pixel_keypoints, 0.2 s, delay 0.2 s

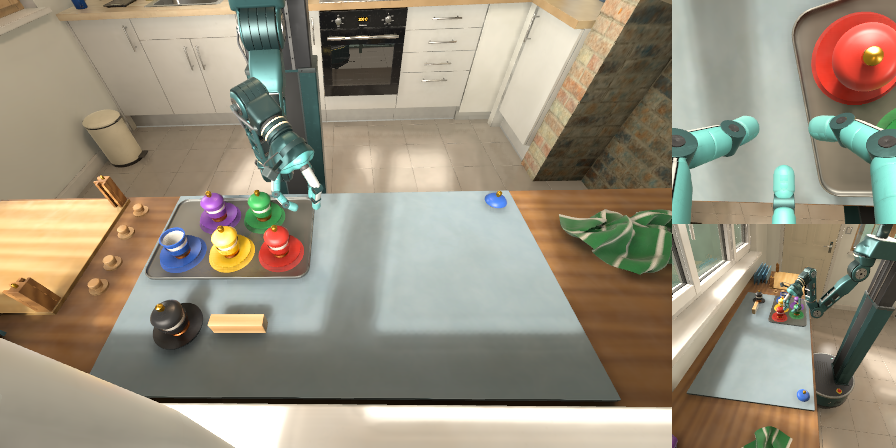R -67 -54 693, 26 79 56, -66 -27 70, 45, tips 0 -31 152, 27 16 152, -26 15 152. Base. Camera 628, -4 -66 -75

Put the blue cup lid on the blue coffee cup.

R498388514523457534504454511t500507499i494496499m508495498 B500500500
